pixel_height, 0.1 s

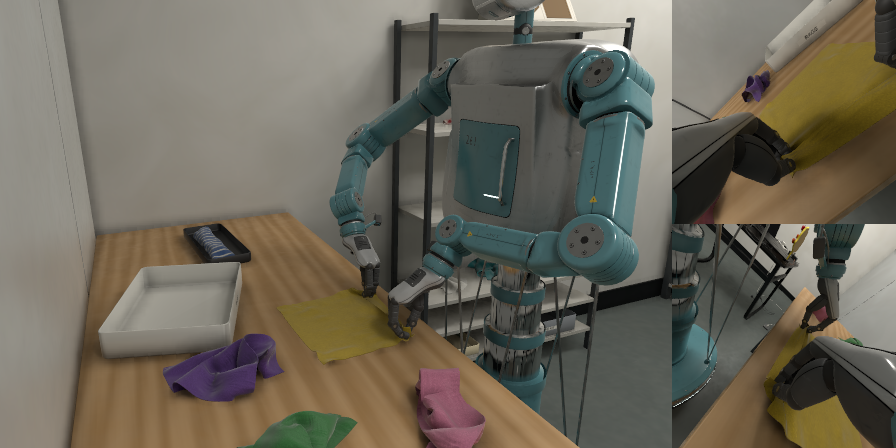R 68 516 1159, 0 100 0, 31 0 -95, 0, tips 16 44 122, 19 56 125, 4 53 123. L 135 517 959, 0 100 0, 92 0 38, 0, tips 16 -44 122, 21 -56 125, 4 -53 123. Base. Camera 532, -1 29 96, 100 2 0

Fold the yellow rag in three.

R366290015500500500500t503518491i501484493m500496498 L405331013500500500500t502482492i499516493m500503498 B500500500
